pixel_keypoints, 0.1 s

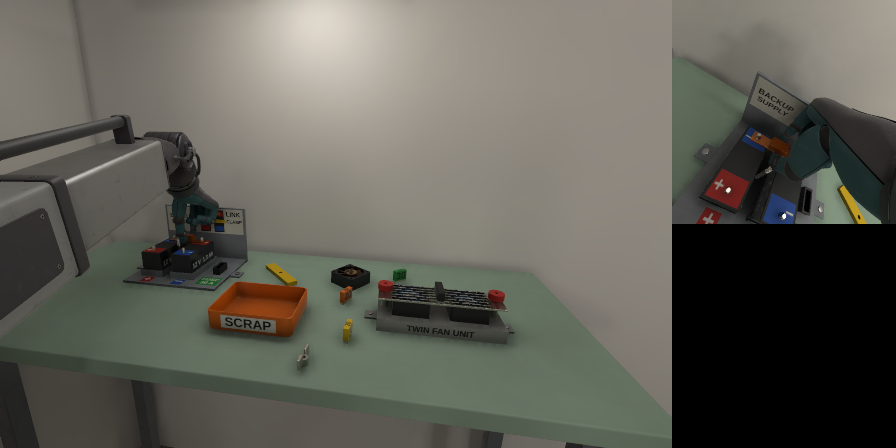R -334 25 787, -19 94 29, 18 -26 95, 6, tips 15 29 122, 15 67 123, 7 34 76, -9 30 72, -18 31 63. Base. Camera 1157, 2 -96 -27

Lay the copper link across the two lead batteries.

R355430494348510491356504499t500497500i500500500m499501504r500500499l500500502 B500500500
